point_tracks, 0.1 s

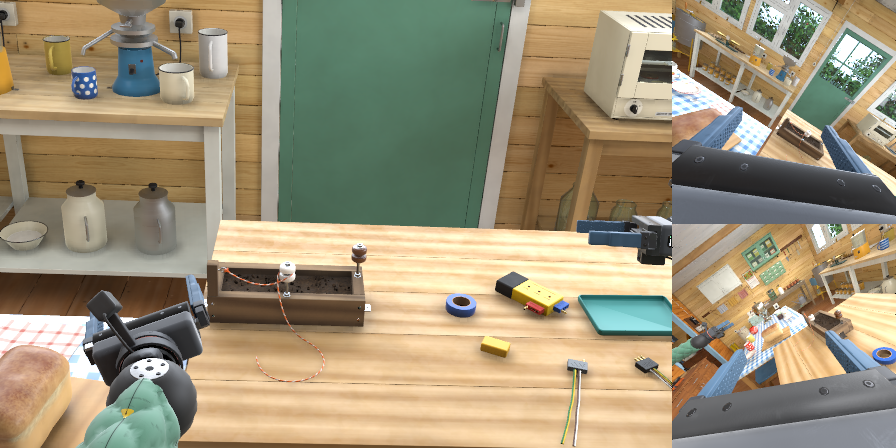R 403 13 1239, -99 -5 14, 15 -14 98, 110. L -234 96 959, -25 -39 88, 94 -32 12, 110. Camera 1672, 5 -89 -46
0: (668.8, 235.0, 1.222)
1: (596.7, 237.5, 1.175)
2: (582.7, 225.3, 1.302)
10: (147.9, 354.4, 0.853)
11: (194.9, 283.7, 0.967)
12: (92.3, 319.3, 0.951)

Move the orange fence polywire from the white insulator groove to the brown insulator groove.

0: (669.0, 235.1, 1.221)
1: (596.9, 237.5, 1.175)
2: (582.9, 225.3, 1.302)
10: (145.6, 355.4, 0.857)
11: (190.6, 283.2, 0.970)
12: (90.2, 323.3, 0.955)
